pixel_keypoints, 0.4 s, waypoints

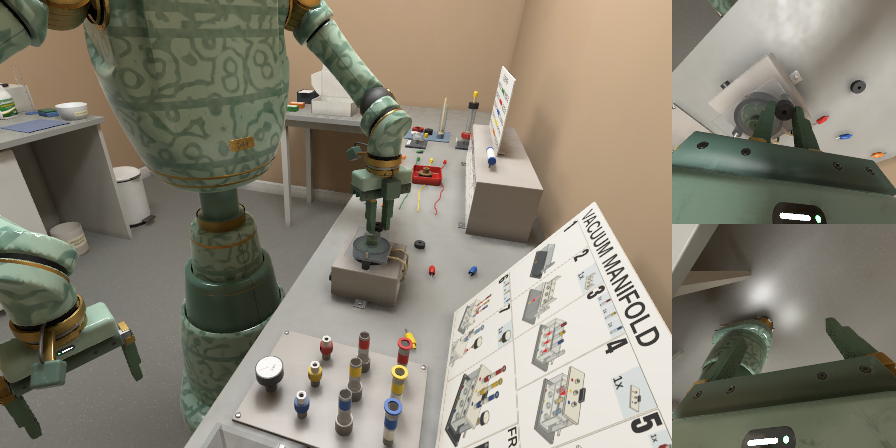R -333 232 491, -2 88 48, -71 33 -62, 110. L 88 2 761, -1 88 48, 91 -19 38, 25. Base. Camera 1282, 2 -88 -48

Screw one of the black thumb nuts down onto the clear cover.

R222657500 L544418500549501484531497517 B500500500
